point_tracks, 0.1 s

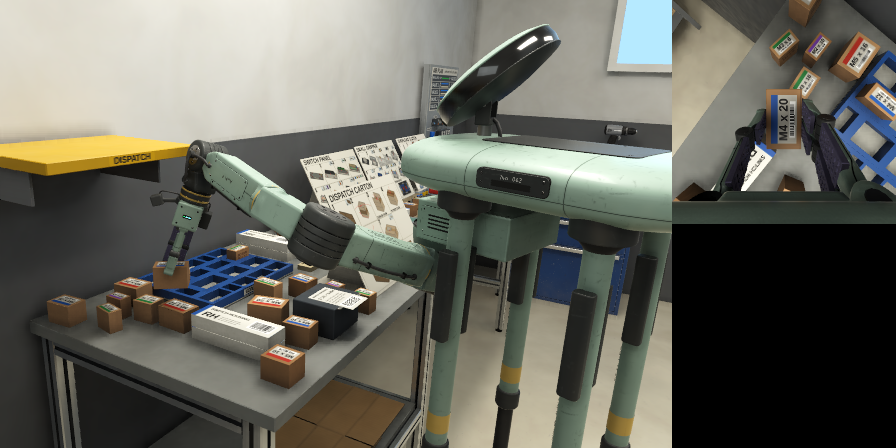R -360 86 1172, -36 91 18, -15 -25 96, 41. Base. Camera 553, 4 -96 -26
0: (188.3, 211.9, 1.150)
1: (169.1, 266.6, 1.142)
2: (173.0, 257.7, 1.201)
base: (0.000, 0.000, 0.000)

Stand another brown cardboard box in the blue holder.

0: (197.8, 208.4, 1.172)
1: (180.8, 262.2, 1.164)
2: (179.9, 254.7, 1.212)
